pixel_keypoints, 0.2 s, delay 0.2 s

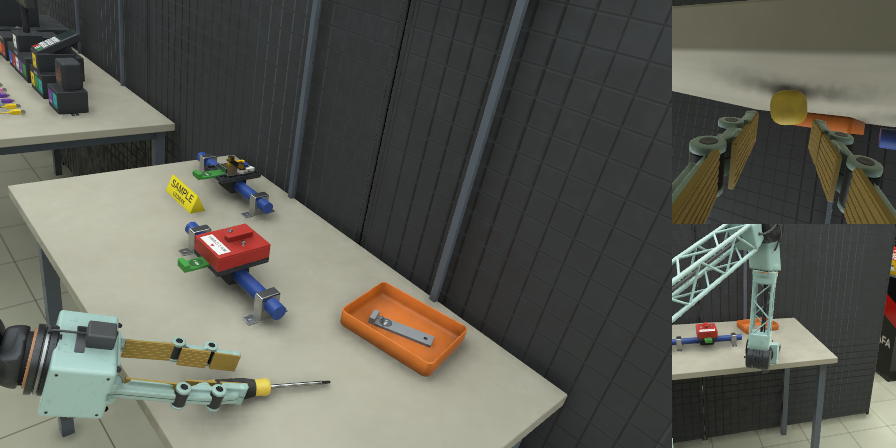R -166 228 815, 87 21 45, -31 -49 82, 56. Base. Camera 651, 16 -87 -47

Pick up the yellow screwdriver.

R311730515395768515387713514 B500500500
